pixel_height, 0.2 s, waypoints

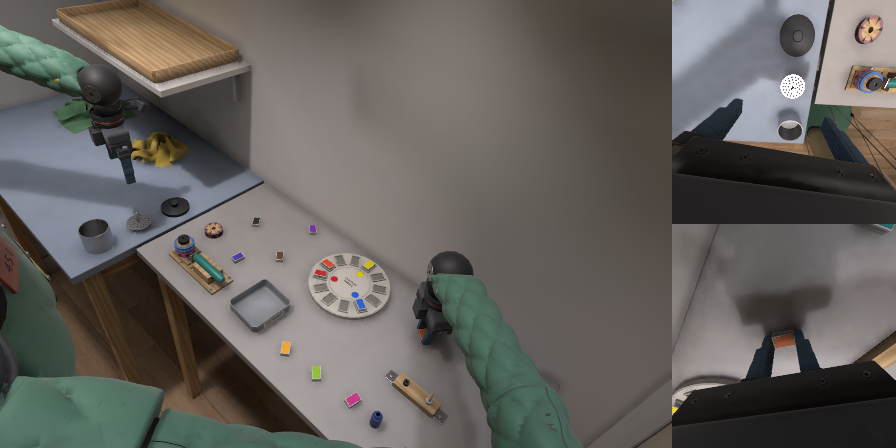R 293 834 576, 0 100 0, 14 0 -99, 29. L -462 669 894, 0 100 0, 62 0 -79, 110. Camera 853, 7 67 74, 99 -10 0

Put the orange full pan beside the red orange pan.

R425328031500500500471
